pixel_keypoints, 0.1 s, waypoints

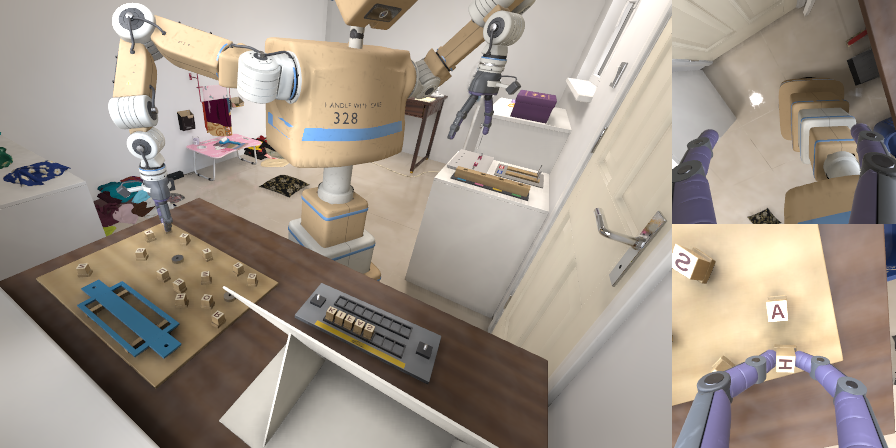R -477 2 867, -10 84 54, -62 -47 63, 11, tips 0 -13 145, 0 15 146. L 361 -249 832, -10 84 54, -84 22 -50, 126, tips 0 75 146, 0 -74 147. Base. Camera 1292, 10 -84 -54

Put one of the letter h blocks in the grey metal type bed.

R320432477330494483328489475t500528483i500457471 L648290500614364500648358500 B500500500
